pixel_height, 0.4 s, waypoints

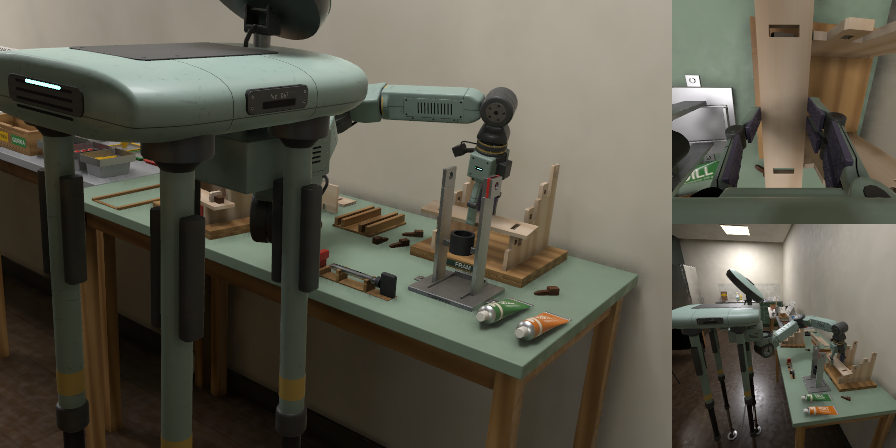R 342 466 1583, -1 98 21, 61 -16 78, 57. Base. Camera 594, 2 31 95, 100 -6 0

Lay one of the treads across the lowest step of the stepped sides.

R478214121500501499491 B500500500
